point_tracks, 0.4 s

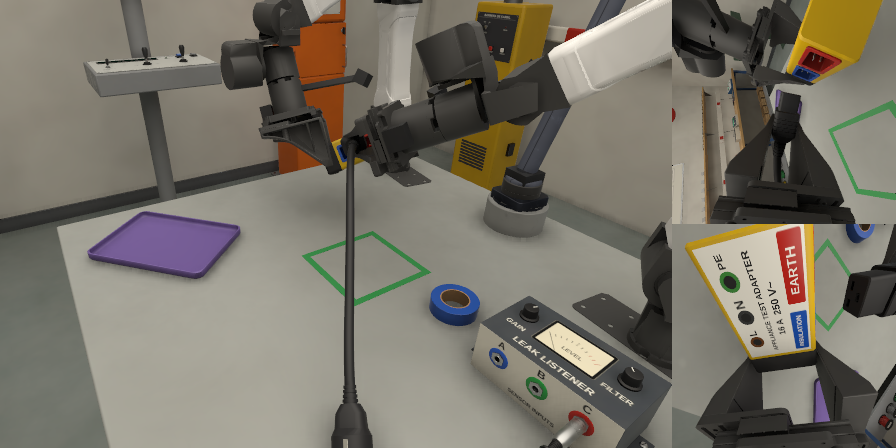R -11 -110 750, 24 96 11, -6 13 -99, 64. L 27 -119 645, -83 19 52, 37 89 26, 25. Camera 1232, 2 -87 -50
0: (311.5, 88.7, 0.736)
1: (330.4, 159.1, 0.791)
2: (326.5, 158.4, 0.708)
10: (430.8, 116.6, 0.582)
11: (359.0, 156.4, 0.651)
12: (348.1, 127.5, 0.639)

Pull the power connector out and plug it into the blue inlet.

0: (311.5, 88.7, 0.736)
1: (330.1, 159.1, 0.786)
2: (326.8, 158.5, 0.713)
10: (424.7, 120.3, 0.593)
11: (355.9, 158.5, 0.663)
12: (346.7, 136.9, 0.655)
